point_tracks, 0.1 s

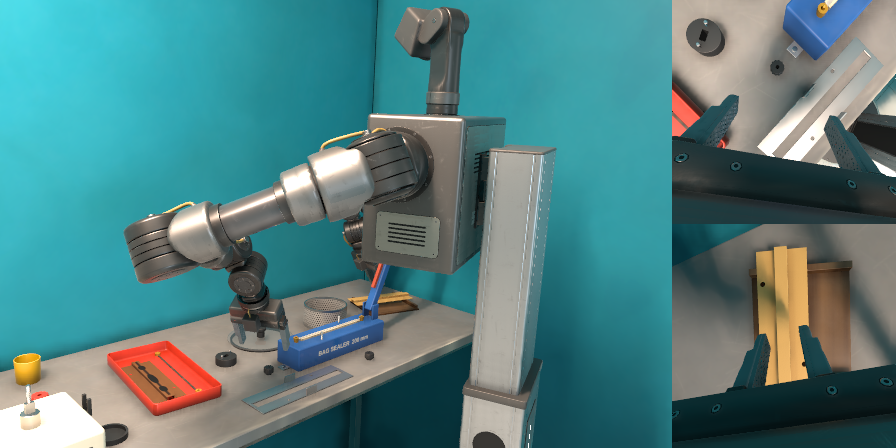R 136 192 1970, 33 83 44, 59 18 -79, 34. L -166 269 1353, 8 80 60, 96 9 -25, 97. Base. Camera 656, 4 -98 -20
0: (364.6, 251.2, 1.917)
1: (370.7, 278.3, 1.991)
2: (381.0, 282.4, 1.949)
10: (254.2, 302.5, 1.282)
11: (286.9, 343.4, 1.339)
12: (239.4, 336.5, 1.368)
base: (0.000, 0.000, 0.000)

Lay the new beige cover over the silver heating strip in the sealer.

0: (368.4, 253.9, 1.945)
1: (377.1, 280.7, 2.015)
2: (385.4, 285.2, 1.968)
10: (254.2, 302.5, 1.282)
11: (286.9, 343.5, 1.339)
12: (239.4, 336.6, 1.368)
